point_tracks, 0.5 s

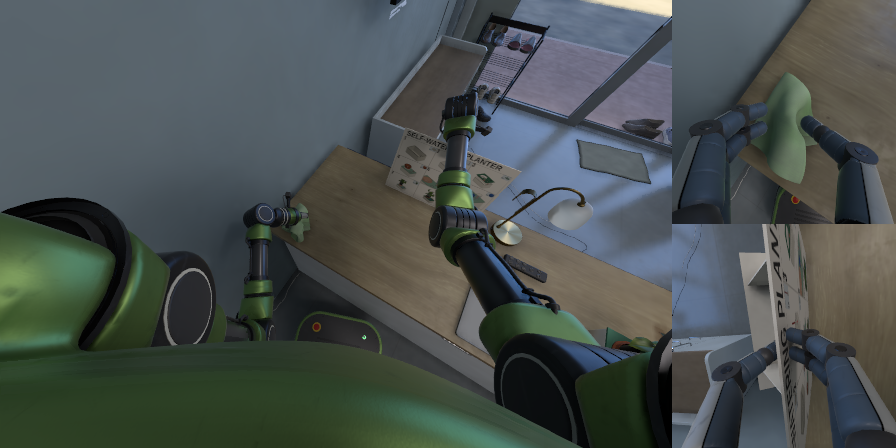R 443 -263 823, 28 49 83, -52 80 -29, 0, tips 0 -5 143, 12 10 147, -12 11 146. L -171 -43 916, -2 -12 99, 100 9 3, 36, tips 0 27 145, 12 -26 147, -12 -26 147. Base. Head 11 62. Camera 885, 0 -47 -88
0: (461.9, 123.6, 0.723)
1: (456.6, 149.6, 0.826)
2: (454.6, 153.4, 0.820)
3: (0.000, -0.005, 0.143)
4: (0.012, 0.010, 0.147)
5: (-0.012, 0.011, 0.146)
10: (287.6, 215.2, 0.797)
11: (300.1, 213.1, 0.917)
12: (286.3, 211.9, 0.915)
13: (0.000, 0.027, 0.145)
14: (0.012, -0.026, 0.147)
15: (-0.012, -0.026, 0.147)
base: (0.000, 0.000, 0.000)
head: (0.195, 1.082)

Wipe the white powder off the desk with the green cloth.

0: (454.7, 139.7, 0.672)
1: (448.6, 167.8, 0.772)
2: (446.7, 171.7, 0.764)
3: (0.000, 0.012, 0.133)
4: (0.012, -0.004, 0.143)
5: (-0.012, -0.005, 0.138)
10: (281.6, 209.7, 0.718)
11: (296.1, 208.3, 0.837)
12: (281.0, 207.0, 0.836)
